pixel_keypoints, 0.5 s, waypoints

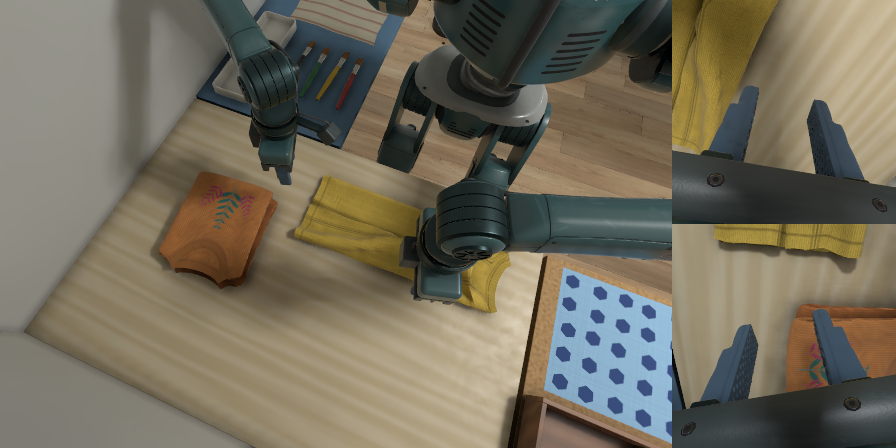R -91 -107 629, -1 38 93, -6 92 -38, 44. L 127 77 515, 0 38 92, -13 92 -38, 40. Base. Camera 684, 1 -38 -93

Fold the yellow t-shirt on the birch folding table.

R455385516466421511458460516 L638491605610556588609510580 B500500500
